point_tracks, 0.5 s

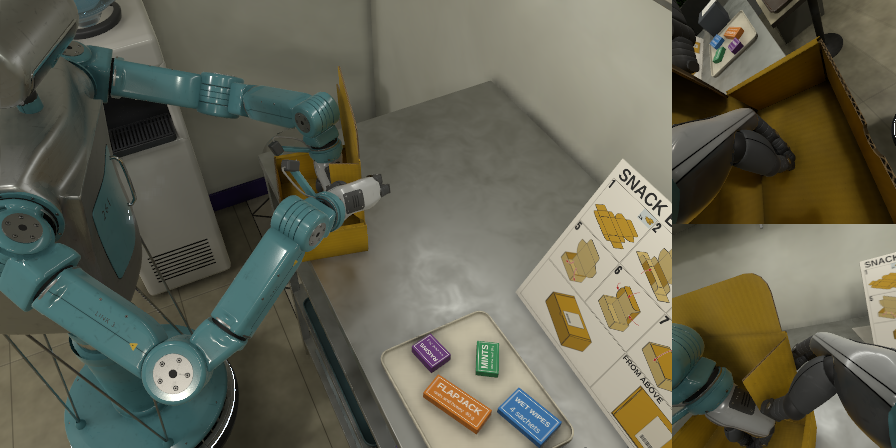R 32 -71 1141, -8 -20 98, 99 -17 4, 51, tips 16 13 125, 21 79 126, 4 79 126. L -14 -28 1293, -11 44 89, -55 -78 32, 0, tips 12 -42 125, 19 -47 122, 4 -47 123. Base. Camera 1788, -8 -68 -73
0: (359.8, 194.0, 1.024)
1: (333.1, 187.3, 1.140)
2: (371.4, 181.0, 1.143)
3: (0.016, 0.013, 0.125)
4: (0.021, 0.079, 0.126)
5: (0.004, 0.079, 0.126)
10: (334.5, 180.1, 1.186)
11: (325.7, 205.6, 1.296)
12: (330.9, 213.0, 1.290)
13: (0.012, -0.042, 0.125)
14: (0.019, -0.047, 0.122)
15: (0.004, -0.047, 0.123)
base: (0.000, 0.000, 0.000)

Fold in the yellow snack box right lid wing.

0: (363.5, 193.3, 1.025)
1: (339.1, 186.3, 1.141)
2: (372.2, 180.9, 1.144)
3: (0.015, 0.013, 0.125)
4: (0.021, 0.068, 0.126)
5: (0.004, 0.068, 0.126)
10: (335.1, 182.7, 1.196)
11: (326.0, 207.6, 1.306)
12: (331.2, 215.1, 1.300)
13: (0.018, -0.073, 0.109)
14: (0.020, -0.035, 0.116)
15: (0.004, -0.041, 0.120)
